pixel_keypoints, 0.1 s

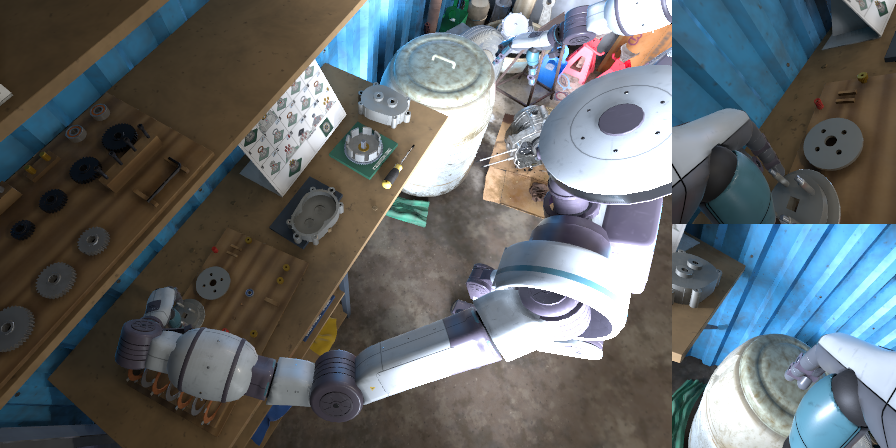R 618 -533 1369, 6 43 90, -68 -64 35, 119, tips 21 -14 152, 30 130 154, 6 130 155. L -437 250 1112, 5 43 90, 33 84 -42, 37, tips 22 -18 153, 22 -97 155, 9 -55 79. Base. Camera 1185, -5 -43 -90

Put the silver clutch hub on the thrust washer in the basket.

R689225500t500500500 L328598475349627480346605475t502475496i503524496m500500500 B500500500
